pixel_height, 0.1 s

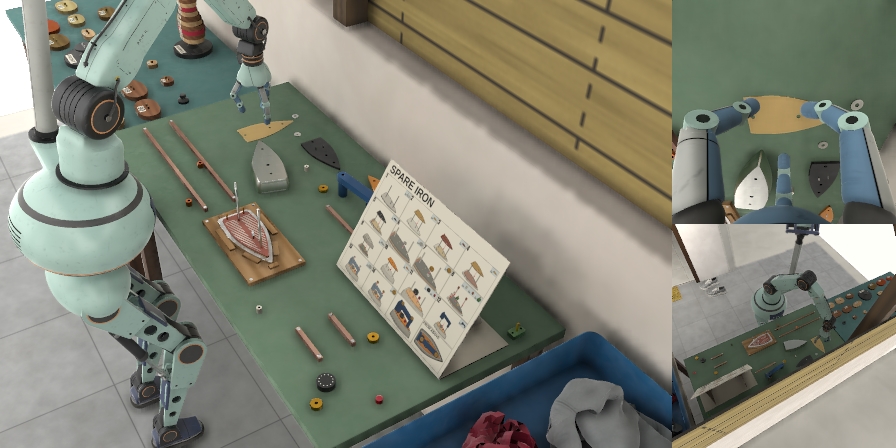R -230 1186 1983, 0 100 1, 100 0 -1, 77, tips 0 -40 146, 26 15 146, -60 34 147. Base. Camera 1246, 0 63 78, 100 0 0

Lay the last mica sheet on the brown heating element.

R256109056500500500499t500500500i500500500m501500500 B500500500
